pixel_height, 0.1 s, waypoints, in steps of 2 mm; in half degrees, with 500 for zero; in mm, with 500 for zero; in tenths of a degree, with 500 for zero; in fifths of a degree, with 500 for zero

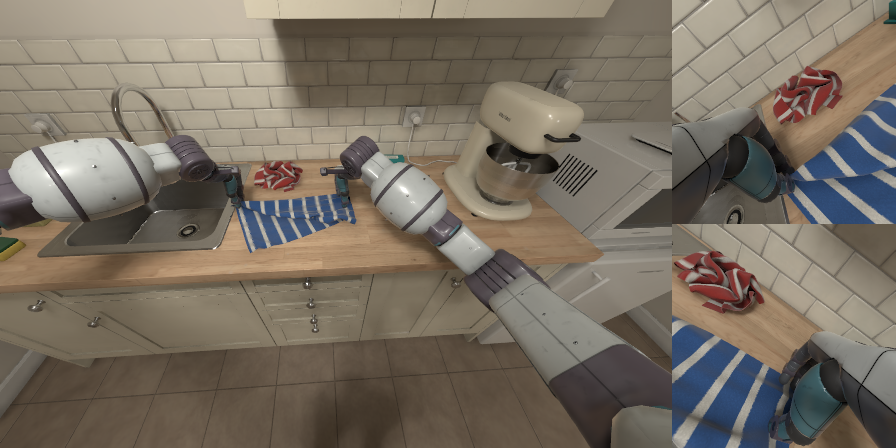R 25 519 662, 0 100 0, -15 0 99, 50, tips 21 22 153, 30 91 155, 6 92 154. L -338 491 610, 0 100 0, 6 0 -100, 0, tips 21 -43 155, 29 -60 154, 6 -59 154. Base. Head -5 45. Camera 1449, 0 71 71, 100 0 0

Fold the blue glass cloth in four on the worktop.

R342198461498500500495t500502500i500496500m500497500 L238199479500501500500t502480494i500509496m500503498 B500500500
